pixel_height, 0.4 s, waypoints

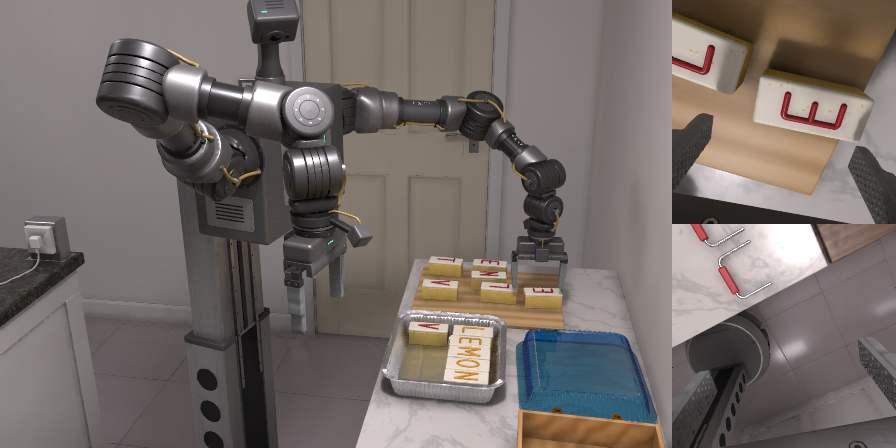R -43 513 1016, 0 100 0, -45 0 -89, 110. L 491 844 1766, -1 100 0, 99 1 -12, 105. Base. Camera 932, -1 35 94, 100 3 0

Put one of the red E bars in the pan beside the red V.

R317304419 L543281086500498499500 B500500500
